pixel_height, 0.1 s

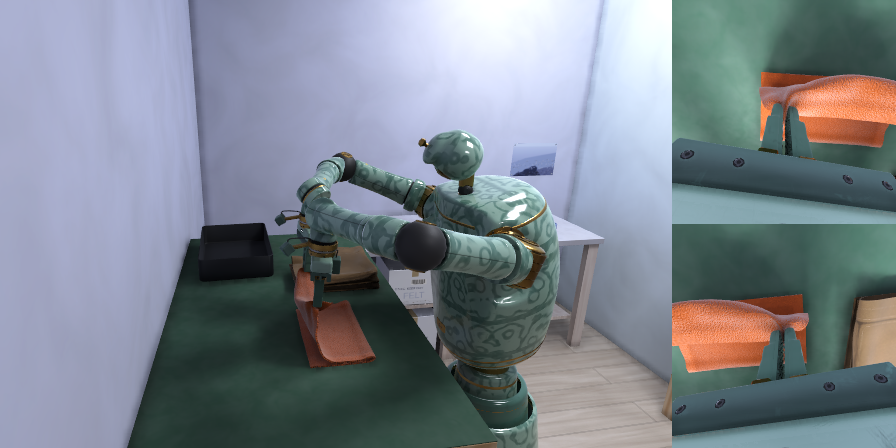R -73 522 1239, -9 100 -2, -32 -1 95, 4. L -37 522 1034, -8 100 -2, -4 2 100, 5. Base. Camera 677, 0 30 95, 100 -1 0

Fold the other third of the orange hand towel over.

R305266154501499499499 L316300153501500499499 B500500500
